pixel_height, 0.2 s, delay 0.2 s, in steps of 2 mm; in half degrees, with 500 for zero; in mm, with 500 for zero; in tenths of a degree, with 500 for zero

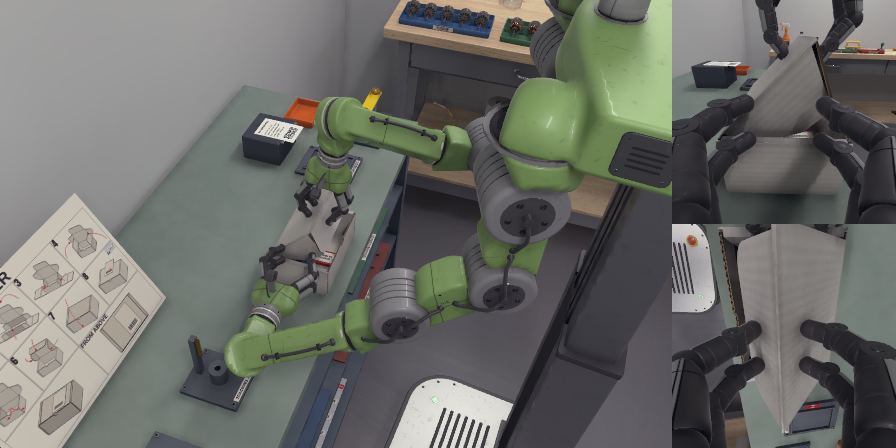R -13 914 964, -14 99 5, -94 -15 31, 31, tips 18 -26 146, 18 22 145, -18 21 145, -18 -26 146. L -65 966 866, 31 2 95, 95 0 -31, 51, tips 19 34 147, 18 -33 147, -18 -34 147, -18 35 147. Base. Camera 1921, 2 70 71, 100 -2 0

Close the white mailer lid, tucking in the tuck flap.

R326219491510500528485t500503499i500499500m500499500r500503500 L295261474499500501499t500500500i500500500m500499500r500496500 B500500500
